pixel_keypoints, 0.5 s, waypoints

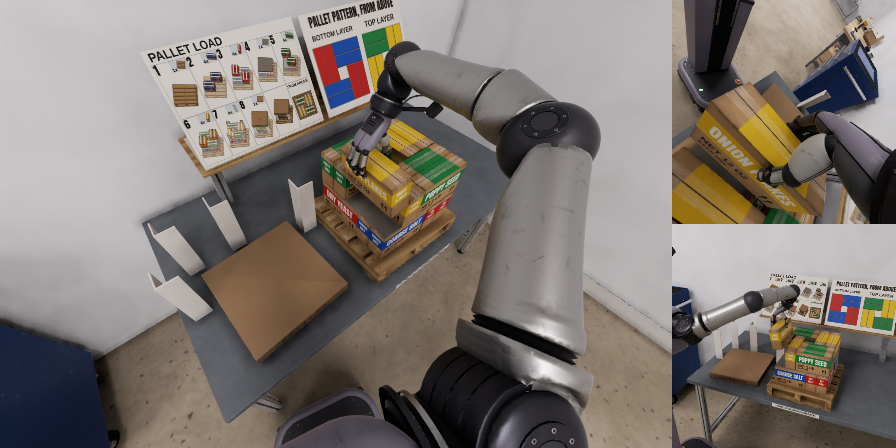R 84 -131 606, 17 51 84, -77 60 -20, 50, tips 13 7 105, 17 70 105, 3 70 105, -11 70 102. Base. Head -23 53. Camera 788, 0 -60 -80

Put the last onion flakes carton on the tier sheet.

R528400646540441619524460627t501534492i500482497m501489498r500494499 B500500500
